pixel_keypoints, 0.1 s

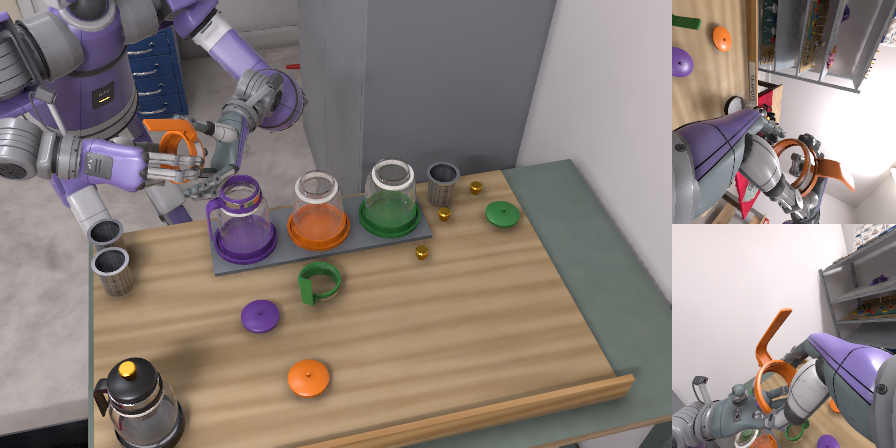R -248 -103 1090, 63 -11 77, 75 35 -56, 76, tips 15 4 125, 23 95 127, 6 94 125, -10 43 56. L -231 -106 1109, -65 13 -75, -21 -98 0, 96, tips 15 9 124, 24 -103 125, 6 -104 125, -10 -40 66. Base. Camera 1125, 0 -67 -74

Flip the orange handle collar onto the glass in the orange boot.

R270403500323387496355411504t501528498i500493502m500482498r500499501 L409390500345348500359446500t500493501i500505500m500505500r500500500 B500500500
